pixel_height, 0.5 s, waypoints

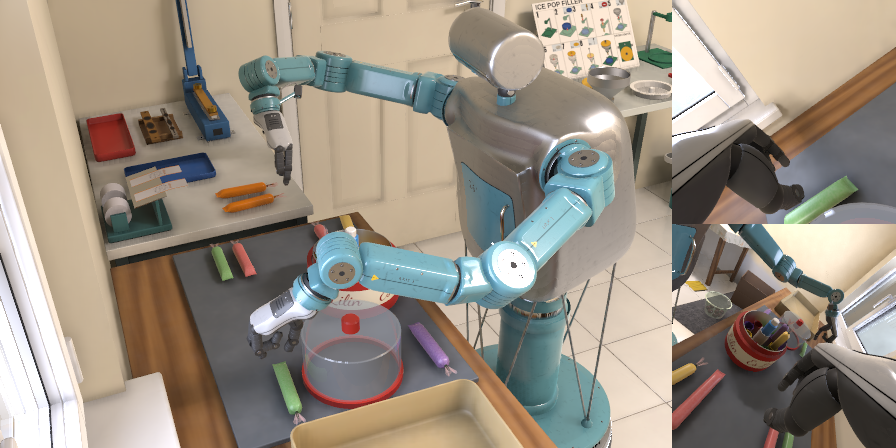R -147 719 1434, -1 100 0, 28 0 -96, 16, tips 15 25 124, 16 69 126, 6 44 74. L -138 809 960, -6 98 20, 95 0 32, 17, tips 15 -24 124, 16 -69 125, 7 -44 74. Base. Camera 928, -2 51 86, 100 4 0

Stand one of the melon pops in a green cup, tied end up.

R282174209500500500499t500499500i500499500m500500500 L289387062496501499501t500500500i500500500m500500500
